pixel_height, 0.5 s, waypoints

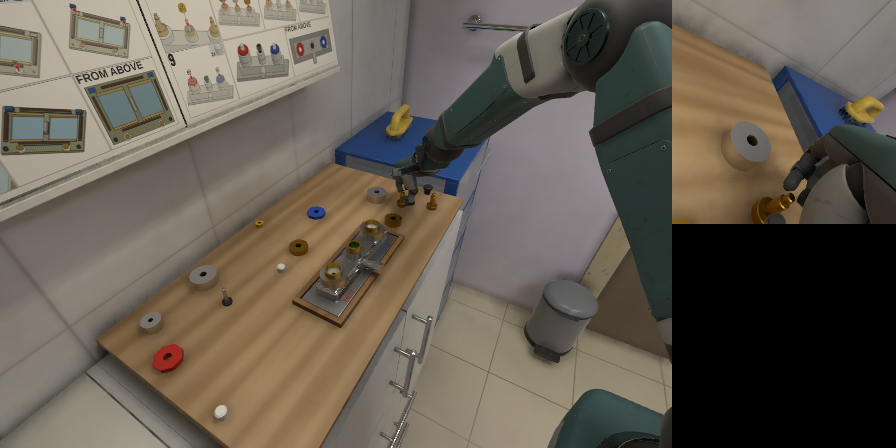R 158 474 727, -1 100 6, -19 -6 98, 14, tips 17 26 107, 17 68 108, 7 43 74. Base. Camera 553, -1 61 80, 100 2 0

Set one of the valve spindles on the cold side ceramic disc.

R402198075500500500493t501505500i501495500m500500500 B500500500
